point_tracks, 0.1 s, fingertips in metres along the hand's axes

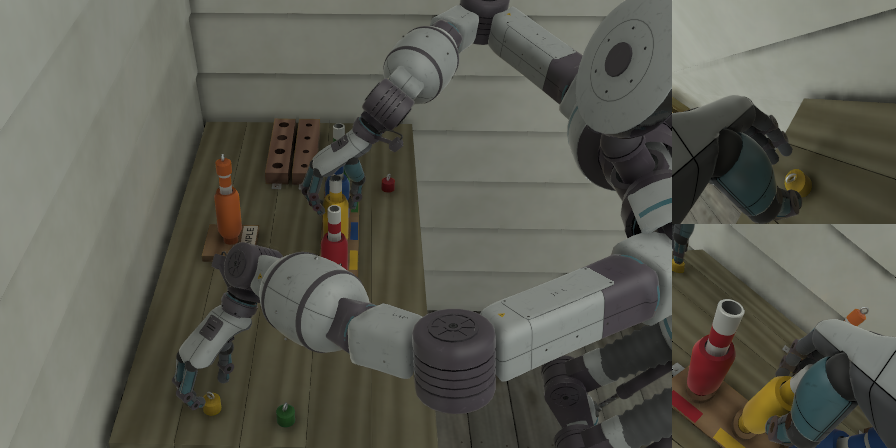R -3 -46 1844, 1 80 60, -99 9 -11, 48, tips 21 22 153, 33 91 154, 9 89 154. L -235 298 1560, 0 80 60, 67 -45 59, 47, tips 21 -24 153, 34 -92 154, 9 -91 154. Base. Camera 1240, 0 -80 -60
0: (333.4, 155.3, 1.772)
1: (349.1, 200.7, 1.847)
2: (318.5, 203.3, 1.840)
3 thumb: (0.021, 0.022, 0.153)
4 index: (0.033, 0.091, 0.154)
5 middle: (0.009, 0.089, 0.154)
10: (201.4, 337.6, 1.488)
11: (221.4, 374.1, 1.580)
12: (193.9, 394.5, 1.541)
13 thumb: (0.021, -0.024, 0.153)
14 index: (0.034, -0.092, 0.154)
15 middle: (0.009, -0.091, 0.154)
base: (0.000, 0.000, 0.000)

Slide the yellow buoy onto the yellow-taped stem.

0: (333.6, 162.4, 1.783)
1: (345.7, 207.6, 1.857)
2: (322.1, 209.7, 1.852)
3 thumb: (0.022, 0.035, 0.151)
4 index: (0.033, 0.085, 0.153)
5 middle: (0.009, 0.081, 0.152)
10: (201.5, 337.5, 1.488)
11: (221.5, 374.1, 1.580)
12: (193.9, 394.5, 1.540)
13 thumb: (0.022, -0.025, 0.153)
14 index: (0.033, -0.092, 0.154)
